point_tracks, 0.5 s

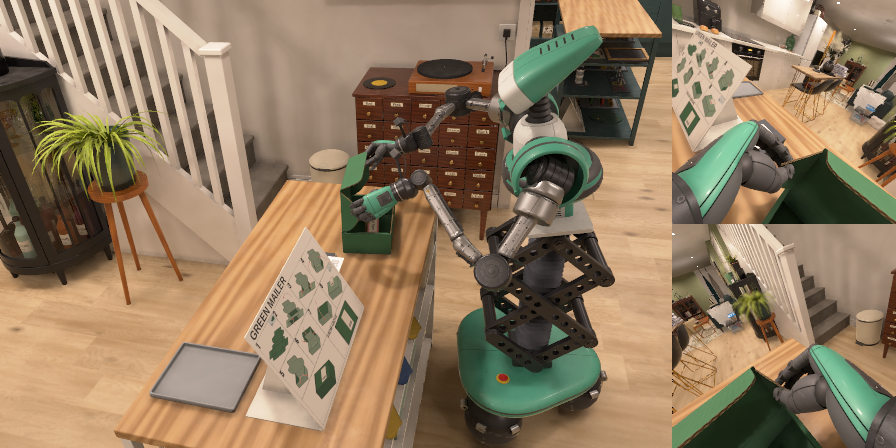R 94 -203 1920, -70 71 4, -44 -47 77, 0, tips 16 40 124, 21 54 126, 4 53 125, -13 51 121, -28 50 109. L 58 -54 1697, -56 21 80, 69 -43 59, 0, tips 16 -39 123, 20 -53 125, 5 -53 125, -13 -49 122, -27 -49 109. Base. Camera 1884, -6 -83 -55
0: (387.1, 138.7, 1.916)
1: (363.8, 164.9, 1.913)
2: (361.0, 162.6, 1.928)
3: (0.016, 0.040, 0.124)
4: (0.021, 0.054, 0.126)
5: (0.004, 0.053, 0.125)
6: (-0.013, 0.051, 0.121)
7: (-0.028, 0.050, 0.109)
10: (378.7, 195.6, 1.601)
11: (356.3, 204.0, 1.703)
12: (351.9, 206.7, 1.691)
13: (0.016, -0.039, 0.123)
14: (0.020, -0.053, 0.125)
15: (0.005, -0.053, 0.125)
16: (-0.013, -0.049, 0.122)
17: (-0.027, -0.049, 0.109)
base: (0.000, 0.000, 0.000)

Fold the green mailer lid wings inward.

0: (398.9, 152.2, 1.888)
1: (371.9, 175.5, 1.891)
2: (369.6, 172.8, 1.906)
3: (0.015, 0.051, 0.120)
4: (0.020, 0.045, 0.123)
5: (0.004, 0.052, 0.124)
6: (-0.012, 0.050, 0.121)
10: (394.2, 196.6, 1.645)
11: (367.1, 204.0, 1.738)
12: (363.5, 206.7, 1.725)
13: (0.016, -0.048, 0.121)
14: (0.020, -0.048, 0.123)
15: (0.005, -0.049, 0.124)
16: (-0.012, -0.046, 0.121)
17: (-0.028, -0.049, 0.109)
